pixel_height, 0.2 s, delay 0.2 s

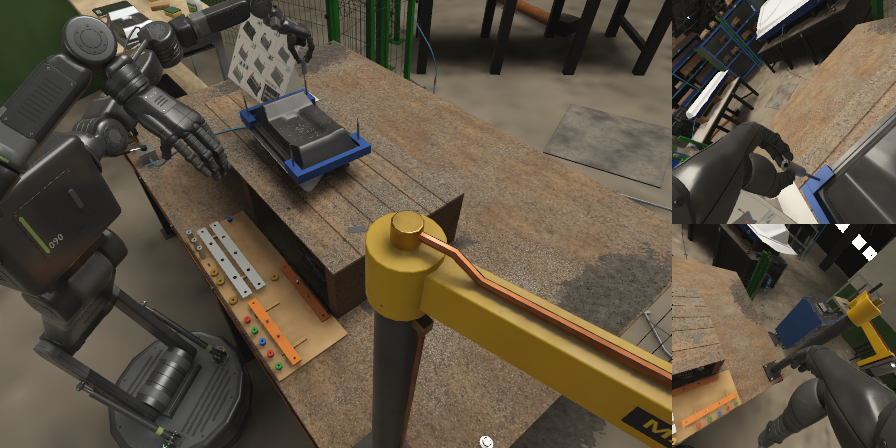R -272 451 595, -1 100 0, 94 0 -33, 96, tips 15 -12 123, 21 106 124, 4 106 125, -13 107 122, -28 104 102. L -145 641 1361, 3 100 4, -93 4 -37, 9, tips 15 -35 124, 24 -60 125, 6 -58 125, -10 -43 56, -22 -42 50. Base. Camera 1090, -4 73 69, 100 5 0

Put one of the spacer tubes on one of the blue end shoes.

R194159639 L302061439500500500491t500486495i499506498m500507497r500500500l500500500 B500500500
